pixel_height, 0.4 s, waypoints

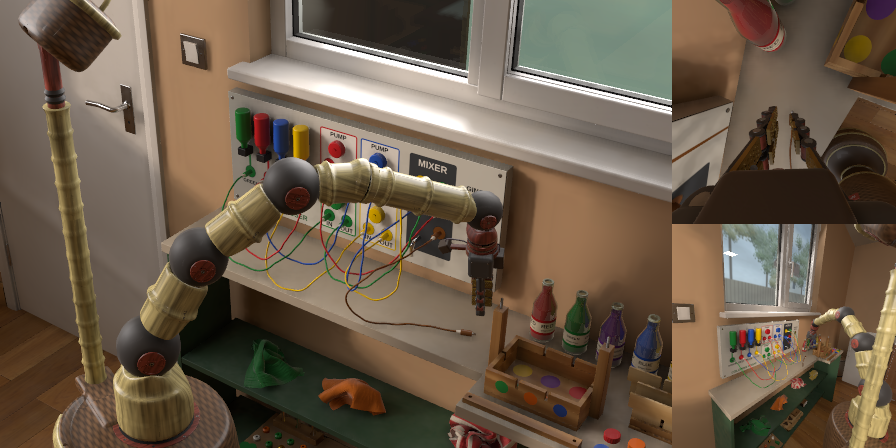R 330 1252 1815, 9 98 20, -21 22 -95, 20. Base. Camera 1346, 0 50 87, 100 0 0

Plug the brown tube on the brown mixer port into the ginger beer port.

R480316059479521511500 B500500500
